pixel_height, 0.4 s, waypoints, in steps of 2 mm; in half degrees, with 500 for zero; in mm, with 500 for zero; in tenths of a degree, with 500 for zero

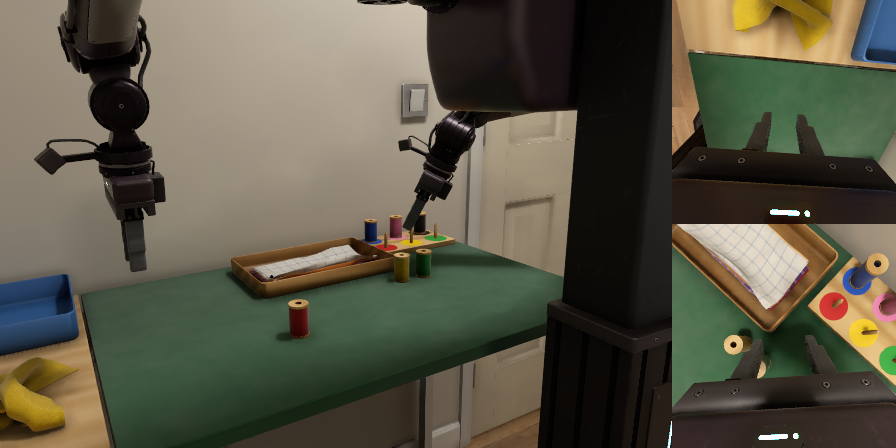R 158 275 1128, -43 90 10, 23 0 97, 54. L -282 211 691, -5 99 9, -49 -10 87, 32. Base. Camera 1164, -1 24 97, 100 2 0

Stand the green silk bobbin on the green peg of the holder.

R418233436500468500500 L134256477 B500500500
